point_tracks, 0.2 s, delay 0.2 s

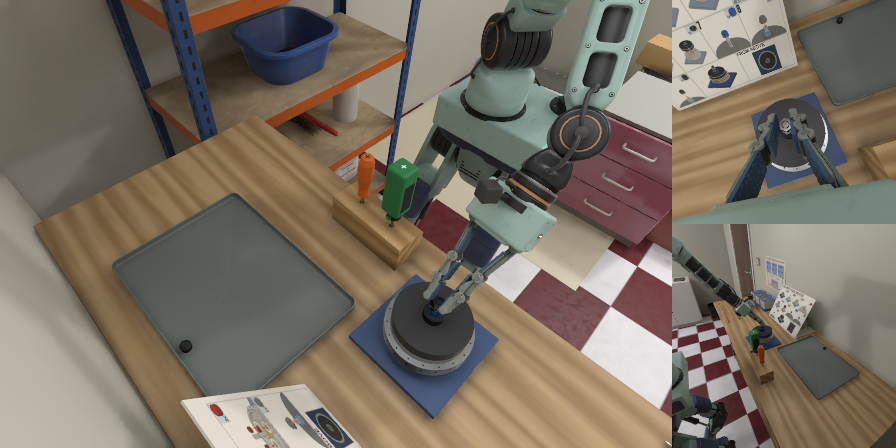R 162 107 618, -52 79 33, -61 -62 50, 18. Base. Camera 697, 2 -64 -77
0: (494.4, 231.7, 0.579)
1: (452.0, 302.6, 0.609)
2: (433.4, 285.1, 0.627)
base: (0.000, 0.000, 0.000)

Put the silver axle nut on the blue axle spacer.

0: (494.4, 231.7, 0.579)
1: (455.3, 305.7, 0.605)
2: (430.2, 282.0, 0.631)
